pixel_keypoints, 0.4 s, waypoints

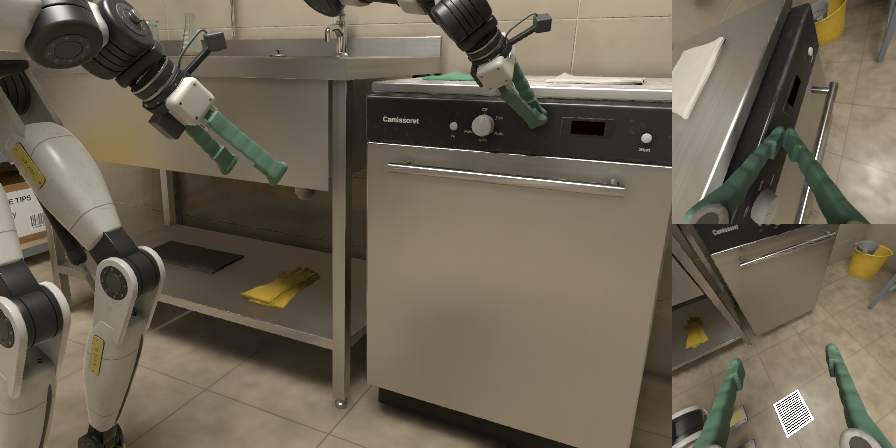R -125 -83 820, 58 56 60, 63 17 -76, 124. L 366 -194 1026, 65 60 46, -26 75 -61, 0. Camera 905, 0 -96 -29

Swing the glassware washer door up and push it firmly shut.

R354331501390408501441420501 L669267524701342526700329529
